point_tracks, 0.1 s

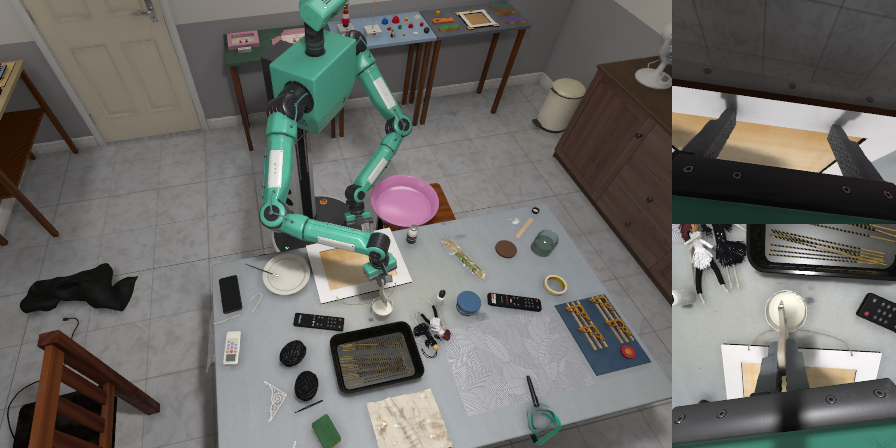R 166 214 1498, 13 68 72, -90 39 -20, 6. L 108 59 1867, 12 92 38, 98 -17 12, 100. Base. Camera 1545, -1 -61 -80
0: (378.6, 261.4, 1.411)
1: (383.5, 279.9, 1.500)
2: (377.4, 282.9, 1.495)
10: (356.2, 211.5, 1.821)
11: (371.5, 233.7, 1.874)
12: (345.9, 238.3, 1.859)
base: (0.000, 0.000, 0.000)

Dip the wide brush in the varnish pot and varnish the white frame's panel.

0: (378.7, 261.7, 1.411)
1: (382.9, 280.4, 1.500)
2: (378.0, 282.8, 1.496)
10: (356.8, 213.4, 1.832)
11: (371.8, 235.3, 1.887)
12: (346.3, 239.8, 1.872)
